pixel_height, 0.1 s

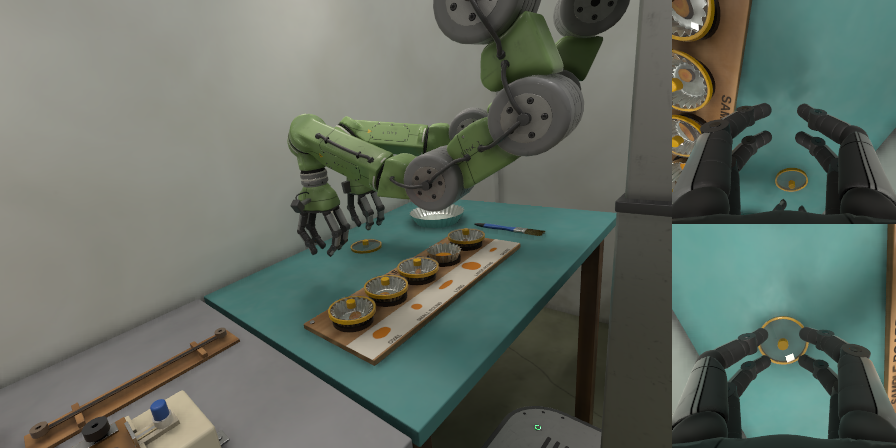R 42 337 1049, 8 100 4, 49 0 -87, 34, tips 18 -25 146, 18 25 147, -18 25 147, -18 -25 147. L -71 312 828, 0 100 0, -86 0 51, 28, tips 19 22 147, 18 -22 146, -18 -22 146, -18 22 146. Base. Camera 413, -5 30 95, 99 15 0

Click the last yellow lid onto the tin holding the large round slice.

R367220076500500501500t500500500i500500500m500500500r500500500 L325246101500500500499t500500500i500500500m500499500r500501500 B500500500
